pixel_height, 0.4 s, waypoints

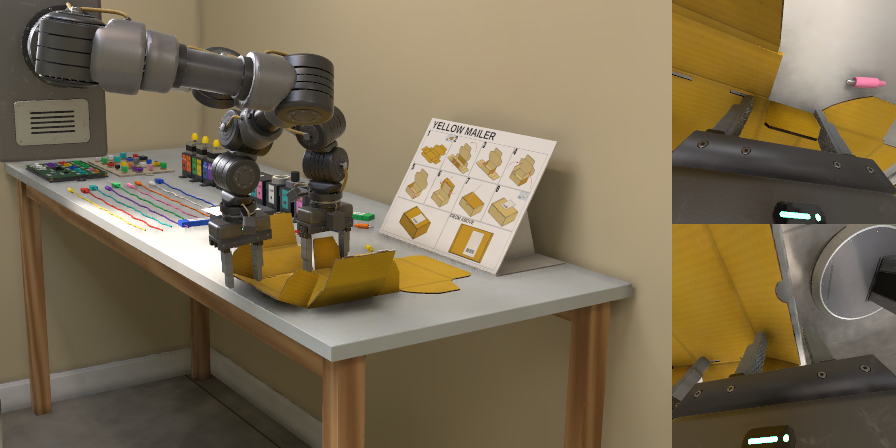R -174 568 1945, 5 99 9, -85 9 -53, 50. L -19 580 2096, 0 100 0, 79 0 62, 82. Base. Camera 595, 0 23 97, 100 -1 0

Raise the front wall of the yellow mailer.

R254265047517498514500 L324264011501500500499 B500500500
